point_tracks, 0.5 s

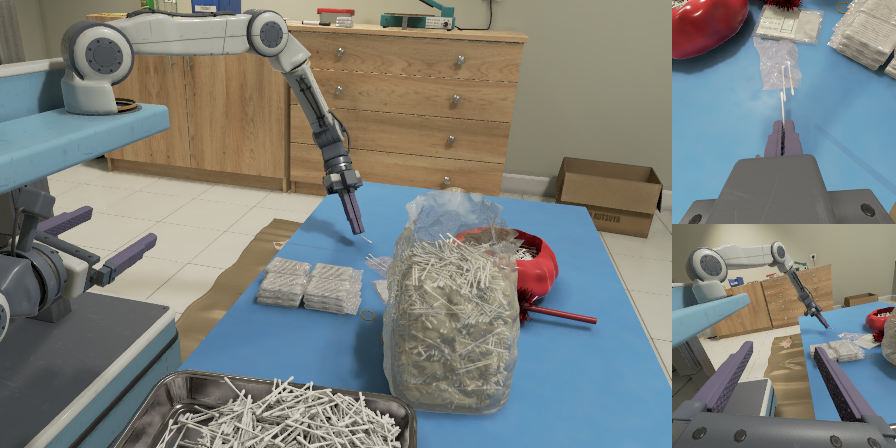R -279 6 683, 18 -31 93, 92 38 -5, 80. L 51 11 1271, 29 94 -18, -86 17 -48, 2. Camera 543, 4 -92 -39
0: (50.4, 263.2, 0.571)
1: (79.1, 212.4, 0.685)
2: (150.1, 242.7, 0.680)
10: (342.0, 180.7, 1.293)
11: (352.8, 228.7, 1.266)
12: (360.6, 227.0, 1.277)

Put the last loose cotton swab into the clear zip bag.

0: (50.4, 263.3, 0.571)
1: (79.1, 212.4, 0.685)
2: (150.1, 242.8, 0.680)
10: (346.0, 187.1, 1.284)
11: (355.6, 236.1, 1.261)
12: (364.6, 234.2, 1.273)
